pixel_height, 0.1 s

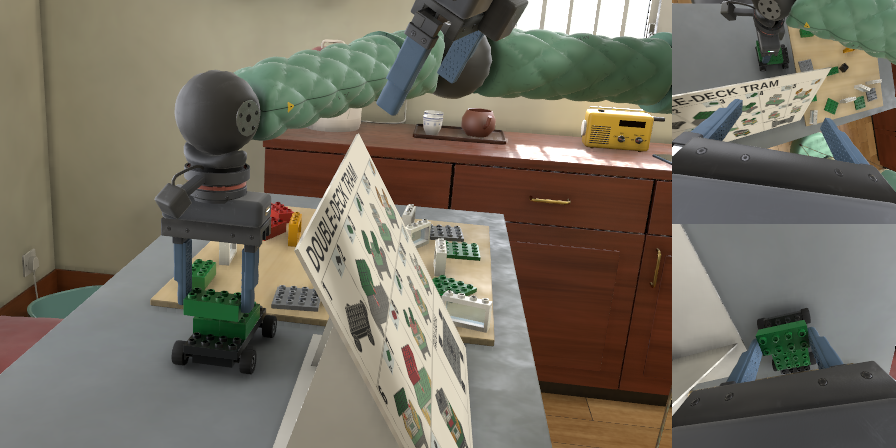R -117 352 826, 0 100 0, -99 0 17, 62. L 87 92 750, -32 87 38, 54 -16 83, 110. Base. Camera 440, 2 30 95, 100 -5 0

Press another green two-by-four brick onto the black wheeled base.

R214300084500500500488 L423081349 B500500500
